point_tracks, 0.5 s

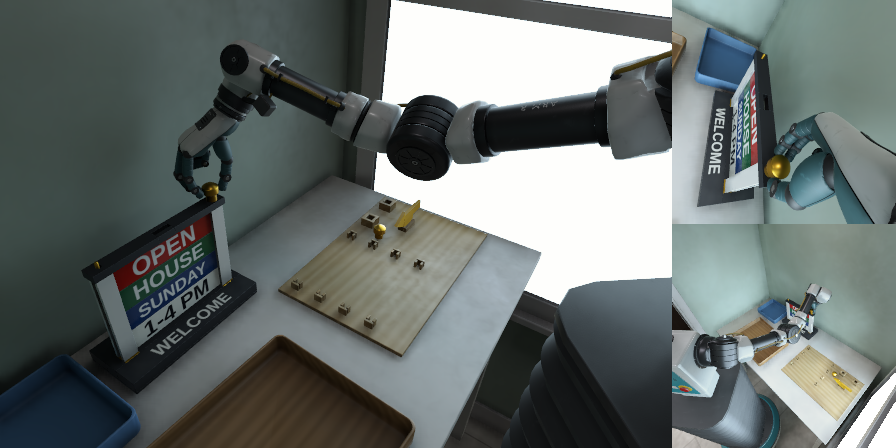R -228 -67 843, -2 81 58, -89 25 -38, 27, tips 15 26 125, 24 68 125, 6 68 125, -10 40 66, -21 39 59. Base. Camera 698, 3 -81 -58
0: (198.9, 123.0, 0.773)
1: (221.4, 182.7, 0.852)
2: (195.5, 188.4, 0.834)
3: (0.015, 0.026, 0.125)
4: (0.024, 0.068, 0.125)
5: (0.006, 0.068, 0.125)
6: (-0.010, 0.040, 0.066)
7: (-0.021, 0.039, 0.059)
base: (0.000, 0.000, 0.000)

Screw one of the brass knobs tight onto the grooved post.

0: (200.0, 123.4, 0.772)
1: (215.7, 187.3, 0.838)
2: (203.1, 184.6, 0.845)
3: (0.021, 0.070, 0.103)
4: (0.020, 0.045, 0.117)
5: (0.005, 0.047, 0.115)
6: (-0.010, 0.040, 0.062)
7: (-0.021, 0.039, 0.056)
